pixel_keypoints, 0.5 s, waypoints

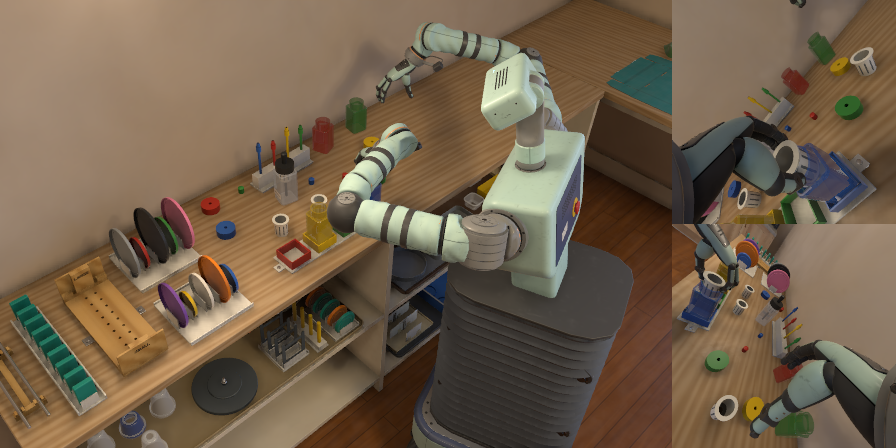R 176 -373 2075, 0 74 68, -98 14 -16, 77, tips 13 -7 104, 20 81 106, 5 84 105. L 91 -135 1941, -6 73 68, 68 53 -51, 33, tips 13 -16 104, 20 -61 105, 6 -62 105. Base. Camera 1361, 0 -73 -68

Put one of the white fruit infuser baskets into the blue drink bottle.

R559296530570345529544349530t500508500i500495500m500492500 L535368490541432487520409495t500517500i500486500m500485500 B500500500
